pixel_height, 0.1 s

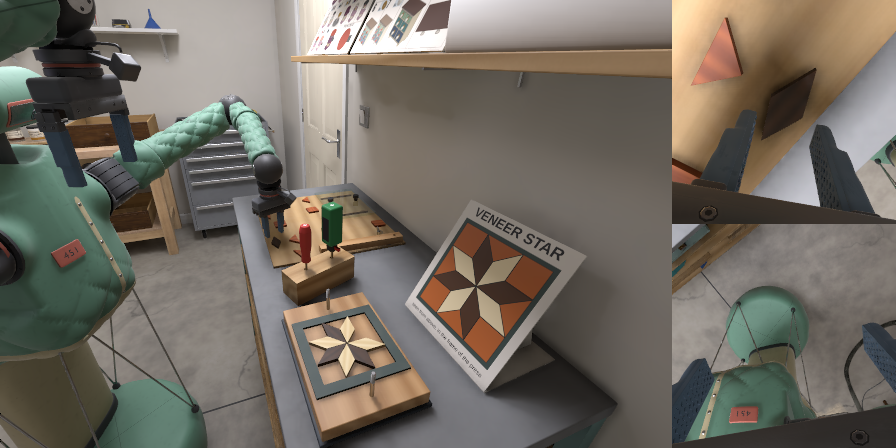R -344 143 472, 0 100 0, -2 0 -100, 110. L -200 501 929, 1 100 0, -74 0 -67, 41. Camera 553, 0 45 89, 100 0 0

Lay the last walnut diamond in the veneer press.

R104164410 L273230052
